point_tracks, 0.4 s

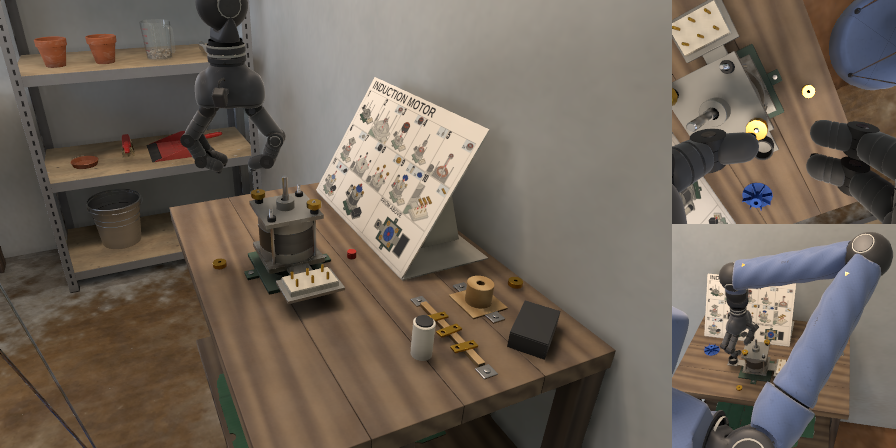R -171 -97 914, 0 88 47, -100 -4 7, 39, tips 0 -32 158, 15 30 160, -15 30 160. Base. Camera 542, 0 -88 -47
0: (229.8, 97.7, 0.858)
1: (253.0, 167.4, 0.912)
2: (219.3, 166.3, 0.916)
3: (0.000, -0.032, 0.158)
4: (0.015, 0.030, 0.160)
5: (-0.015, 0.030, 0.160)
base: (0.000, 0.000, 0.000)

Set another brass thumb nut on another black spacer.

0: (209.4, 129.4, 0.874)
1: (229.2, 199.5, 0.916)
2: (203.6, 192.1, 0.942)
